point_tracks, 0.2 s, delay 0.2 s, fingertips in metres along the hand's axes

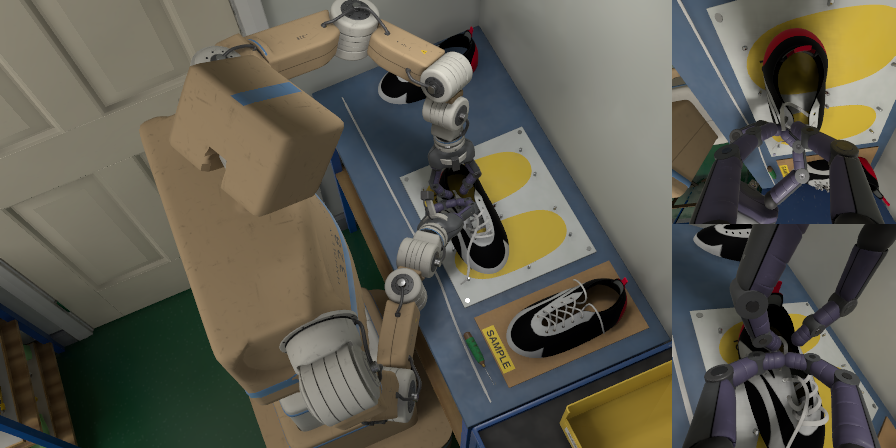R 256 -49 1720, 43 -48 77, 85 -7 -52, 0, tips 0 -6 131, 0 7 132. L 249 -69 1705, 19 61 77, 96 -26 -3, 15, tips 0 16 146, 0 -15 147. Base. Camera 1660, -12 -41 -90
0: (437.8, 227.2, 1.629)
1: (452.6, 200.0, 1.726)
2: (461.4, 199.2, 1.715)
3 thumb: (0.000, -0.006, 0.131)
4 index: (0.000, 0.007, 0.132)
10: (450.0, 150.7, 1.613)
11: (462.9, 187.6, 1.705)
12: (446.8, 192.0, 1.706)
13 thumb: (0.000, 0.016, 0.146)
14 index: (0.000, -0.015, 0.147)
base: (0.000, 0.000, 0.000)

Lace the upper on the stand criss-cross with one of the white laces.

0: (437.8, 227.1, 1.629)
1: (452.6, 200.0, 1.726)
2: (461.5, 199.2, 1.715)
3 thumb: (0.000, 0.001, 0.126)
4 index: (0.000, -0.004, 0.125)
10: (449.2, 142.9, 1.607)
11: (463.1, 180.9, 1.697)
12: (444.9, 184.9, 1.700)
13 thumb: (0.000, 0.019, 0.146)
14 index: (0.000, -0.018, 0.147)
